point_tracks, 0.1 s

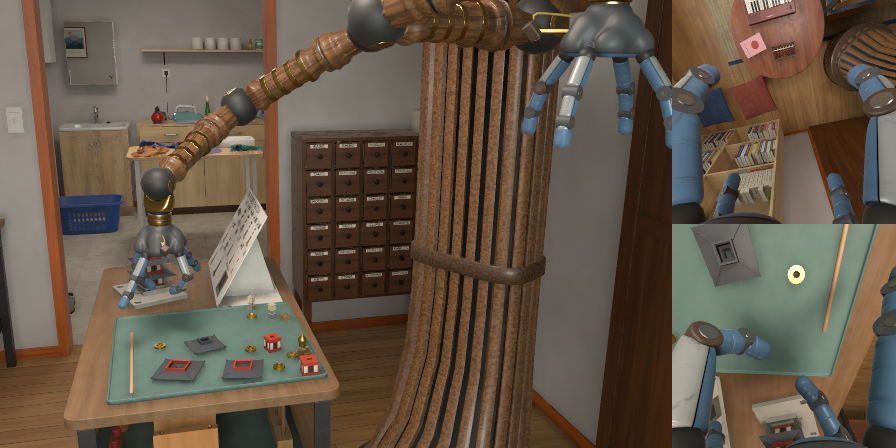R -447 171 1720, -4 96 28, -90 -15 40, 49, tips 0 -34 164, 143 0 160, 0 34 164, -146 0 158. L 392 -141 1003, -1 97 25, -72 -18 67, 195, tips 0 110 179, 110 0 179, 0 -110 179, -110 0 179. Base. Camera 721, 1 -97 -25
0: (159.9, 245.0, 1.686)
1: (172.4, 291.8, 1.706)
2: (151.0, 286.7, 1.733)
3: (0.000, -0.034, 0.164)
4: (0.143, 0.000, 0.160)
5: (0.000, 0.034, 0.164)
6: (-0.146, 0.000, 0.158)
10: (604.1, 46.8, 0.972)
11: (530.1, 123.7, 1.075)
12: (671.2, 135.9, 0.930)
13: (0.000, 0.110, 0.179)
14: (0.110, 0.000, 0.179)
15: (0.000, -0.110, 0.179)
16: (-0.110, 0.000, 0.179)
base: (0.000, 0.000, 0.000)

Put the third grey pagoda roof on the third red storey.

0: (162.7, 254.0, 1.642)
1: (176.3, 301.6, 1.663)
2: (152.8, 297.1, 1.686)
3: (0.000, -0.035, 0.164)
4: (0.147, 0.000, 0.156)
5: (0.000, 0.034, 0.163)
6: (-0.145, 0.000, 0.158)
10: (604.2, 47.0, 0.972)
11: (530.1, 123.8, 1.075)
12: (671.3, 136.1, 0.930)
